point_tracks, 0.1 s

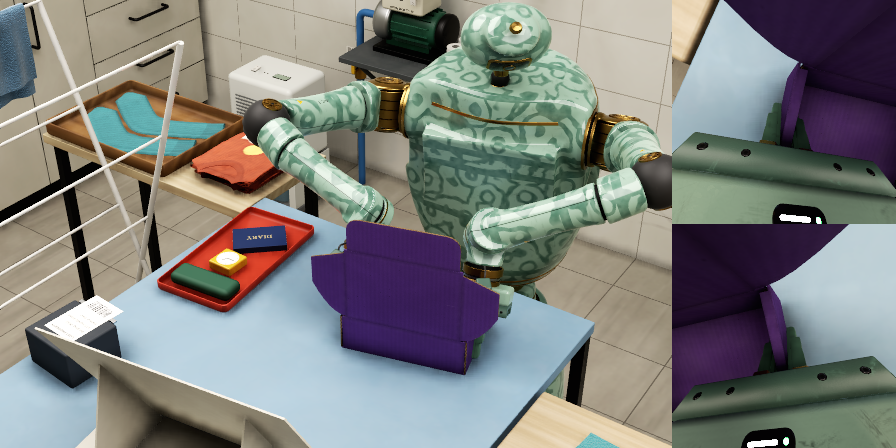R 31 181 1881, -12 97 20, -93 -18 31, 9. L 235 220 1809, -13 98 18, -93 -18 31, 9. Base. Camera 1186, -2 -84 -54
0: (360.5, 258.6, 1.857)
1: (359.6, 324.0, 1.876)
2: (344.5, 320.6, 1.886)
10: (480.0, 282.3, 1.788)
11: (461.4, 346.6, 1.814)
12: (477.7, 350.3, 1.805)
base: (0.000, 0.000, 0.000)

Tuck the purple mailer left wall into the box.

0: (360.7, 260.4, 1.861)
1: (370.0, 328.3, 1.871)
2: (334.3, 320.3, 1.893)
10: (479.9, 283.5, 1.789)
11: (450.0, 345.5, 1.820)
12: (488.6, 354.1, 1.798)
